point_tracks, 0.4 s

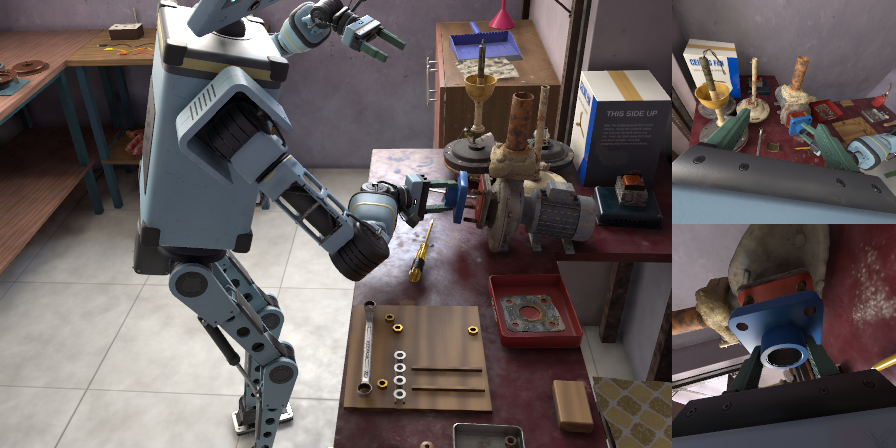R 289 -72 1713, 95 -6 30, -10 87 49, 56. L 145 -450 1747, 81 55 -22, -52 49 -69, 90. Base. Camera 1773, -6 -83 -55
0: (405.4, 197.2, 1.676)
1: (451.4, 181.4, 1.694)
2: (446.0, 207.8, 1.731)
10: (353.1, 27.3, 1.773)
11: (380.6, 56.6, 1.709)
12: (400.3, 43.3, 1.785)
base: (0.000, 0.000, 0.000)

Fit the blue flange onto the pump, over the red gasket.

0: (409.1, 197.6, 1.674)
1: (454.7, 182.8, 1.693)
2: (450.5, 205.9, 1.725)
10: (352.8, 27.1, 1.773)
11: (380.2, 56.4, 1.709)
12: (400.0, 43.1, 1.785)
